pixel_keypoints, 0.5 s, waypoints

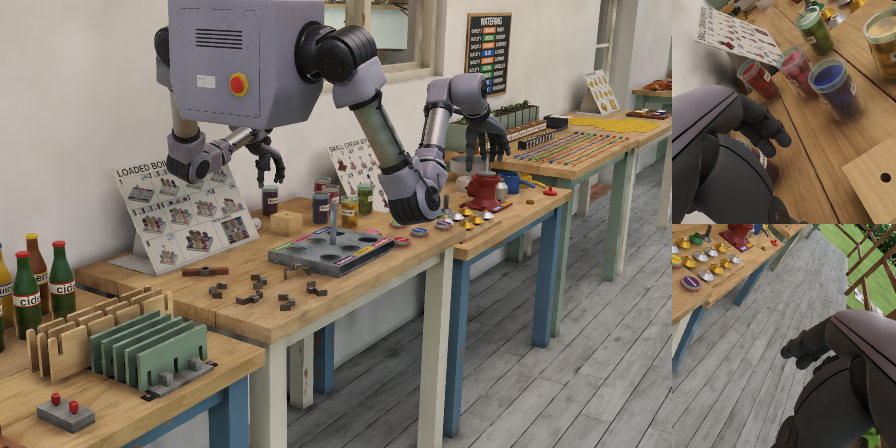R 355 -155 1983, 2 94 33, 55 -28 79, 96, tips 15 -12 123, 26 105 124, 5 106 125, -16 106 122, -40 102 103. L -203 -131 2458, -2 96 28, -55 22 -81, 70, tips 15 -4 125, 24 -89 125, 5 -89 125, -11 -40 66, -27 -38 60. Base. Camera 709, 2 -96 -28

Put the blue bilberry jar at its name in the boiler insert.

R643335500t500500500 L433378500425439501441431498t500500500i500500500m500501500r500500500l500500500 B537446542
